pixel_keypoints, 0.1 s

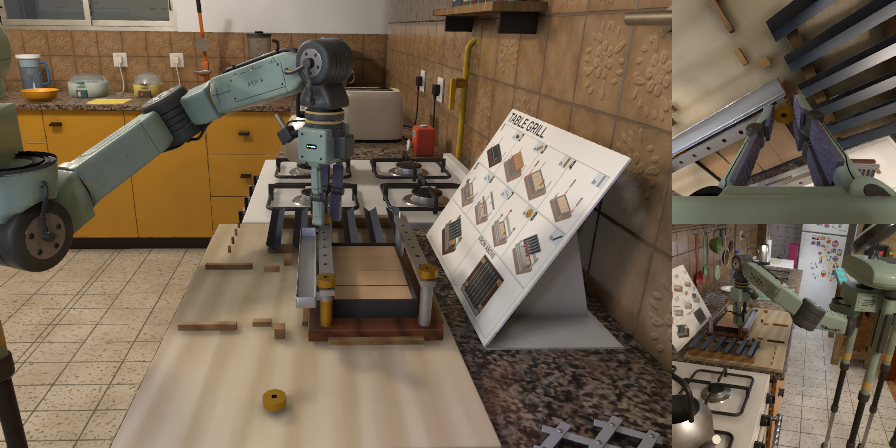R -21 -20 935, -1 94 34, 46 -29 84, 23. Base. Camera 401, 1 -94 -34

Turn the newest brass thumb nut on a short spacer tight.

R487377499478483510495479489 B500500500
